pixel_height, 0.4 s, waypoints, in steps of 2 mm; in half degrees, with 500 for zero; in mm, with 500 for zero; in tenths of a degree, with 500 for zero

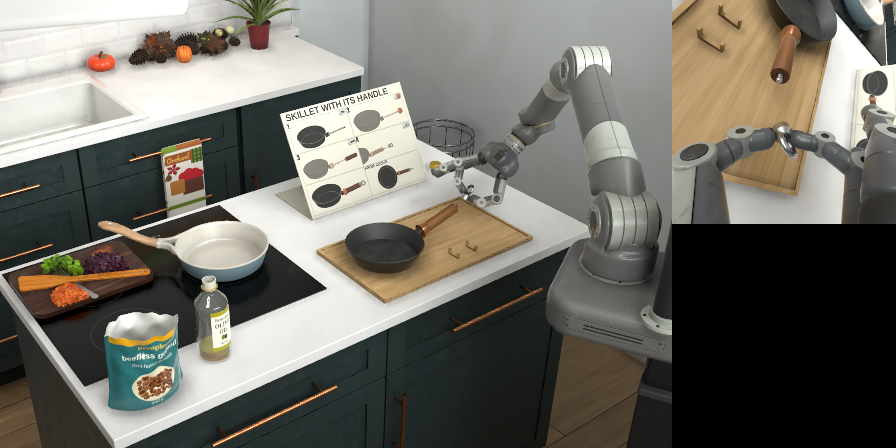R 352 1115 2117, -67 70 -25, -70 -48 52, 17, tips 0 -22 158, 30 101 174, 0 18 159, -30 102 173. Base. Camera 2099, 0 49 87, 100 0 0

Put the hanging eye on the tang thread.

R466196495485487532485t500503499i500498500m500496498r500494503 B500500500
